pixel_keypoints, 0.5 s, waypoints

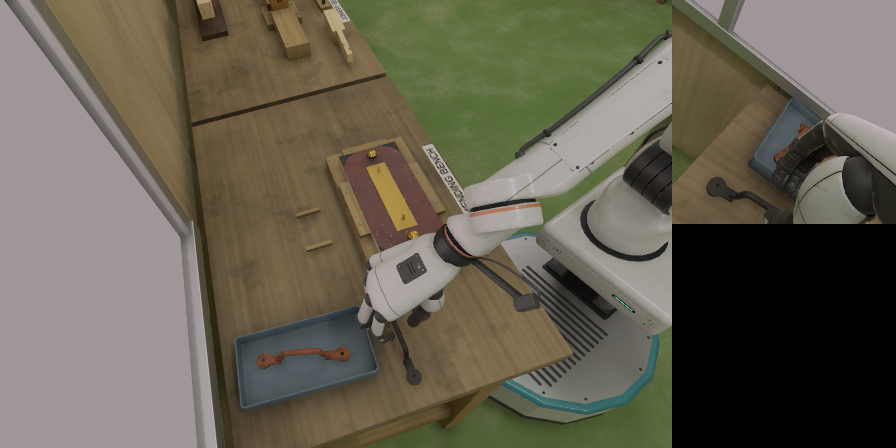R 113 176 690, 8 57 82, -96 27 -10, 28, tips 21 41 177, 33 91 178, 9 91 178, -14 57 94, -30 56 84. Base. Camera 754, -8 -57 -81

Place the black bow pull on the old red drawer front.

R565618544573651538549663538t500500500m500500500r500500500l500500499 B500500500
